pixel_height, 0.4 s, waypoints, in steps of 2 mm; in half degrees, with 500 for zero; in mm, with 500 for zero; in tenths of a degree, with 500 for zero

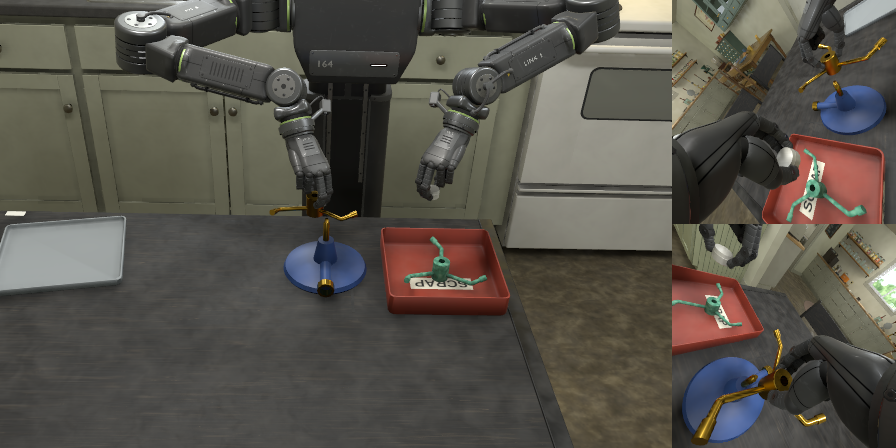R -14 691 1108, -1 100 1, 48 1 -88, 23, tips 13 22 104, 20 58 105, 5 59 105, -8 36 47, -19 35 43. L 200 671 1113, 0 100 0, 61 0 79, 20, tips 12 -23 104, 20 -56 105, 5 -57 106, -9 -36 47, -18 -35 43. Base. Camera 1608, 2 56 83, 100 -4 0

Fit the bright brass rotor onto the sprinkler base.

R327197458499496499485t502522492i499489497m500488496r500500500l500500500 L431188469500500500485t500491498i499503499m500507498r500500500l500500500 B500500500
